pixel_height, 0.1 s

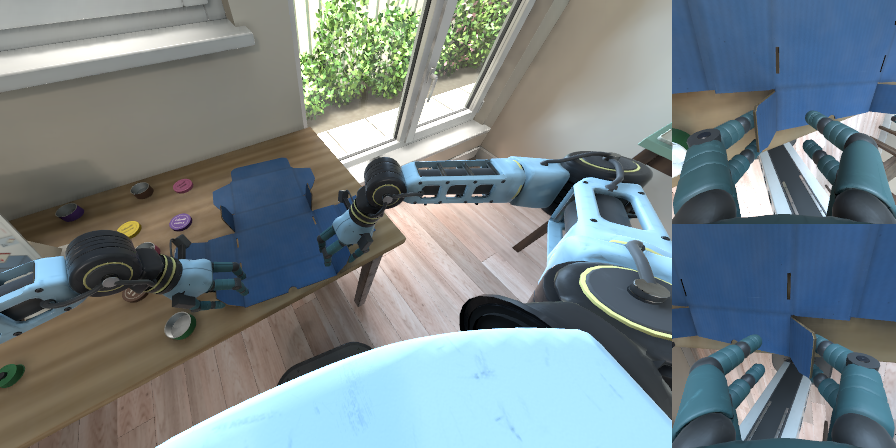R 3 479 246, -36 92 -13, 86 38 33, 45, tips 19 -30 131, 19 31 131, -19 31 131, -19 -30 131. L -227 477 157, 36 92 14, 87 -38 32, 44, tips 19 30 131, 19 -30 131, -19 -30 131, -19 30 131. Base. Head -20 55. Camera 535, 0 82 57, 100 0 0

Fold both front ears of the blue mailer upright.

R325254069499500501499t500500500i500499500m500499500r500499500 L241282070500500498499t500501500i500500501m500501500r500501500 B500500500
